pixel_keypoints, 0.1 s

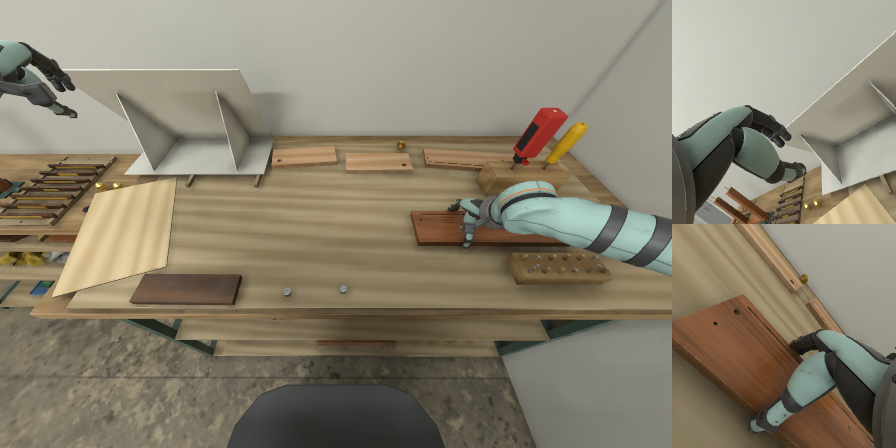R 302 7 579, 1 62 79, -1 -79 62, 81, tips 12 -13 101, 16 94 102, 2 91 104. L -431 -201 371, -17 14 98, 28 96 -9, 34, tips 13 -16 105, 18 -62 105, 4 -63 105. Base. Head 0 42. Camera 483, 0 -62 -78

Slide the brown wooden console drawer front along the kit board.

R622454500608529503597484496t503519504i501478506m501489501 L134202502234336501227286502t500500500i500500500m500500500 B500500500
